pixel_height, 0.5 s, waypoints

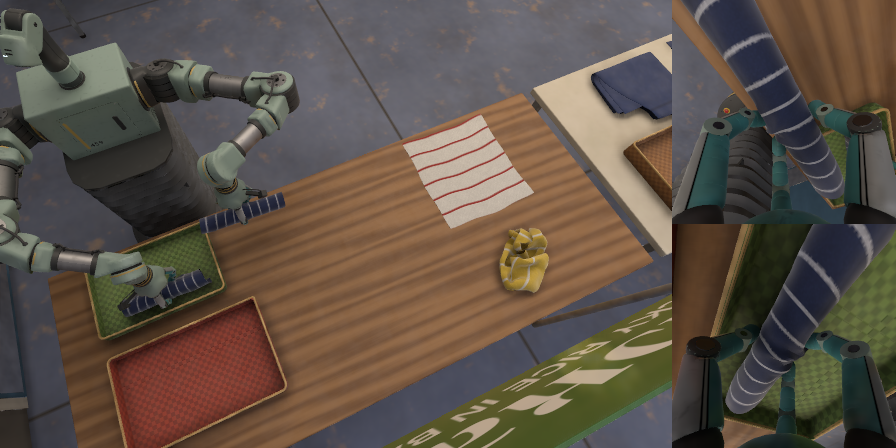R -516 1171 255, 0 100 0, -41 0 91, 50, tips 0 -39 147, 23 20 145, -22 20 145. L -282 1067 473, 1 100 -3, 41 -3 -91, 45, tips 0 39 148, 19 -18 145, -19 -18 144. Base. Camera 1203, 0 93 37, 100 -1 0

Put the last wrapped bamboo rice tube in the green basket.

R164288032499499500539t500486499i523506502m477506501 L239209137500500500486t500480495i493511496m508512495 B500501500
